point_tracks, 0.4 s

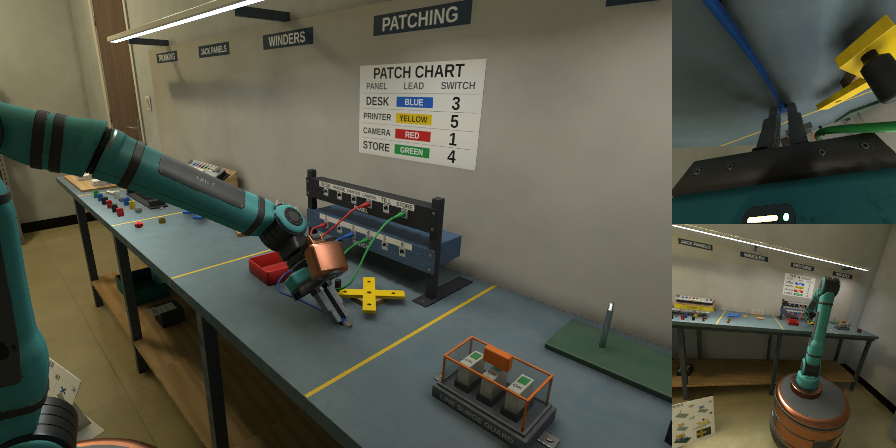R 6 189 854, 55 81 -20, 73 -36 57, 12. Base. Camera 1284, 0 -95 -31
0: (306.8, 266.3, 0.878)
1: (332.5, 318.3, 0.845)
2: (343.7, 310.8, 0.863)
base: (0.000, 0.000, 0.000)

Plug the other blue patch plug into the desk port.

0: (287.1, 252.5, 0.865)
1: (315.3, 302.9, 0.834)
2: (322.1, 298.8, 0.848)
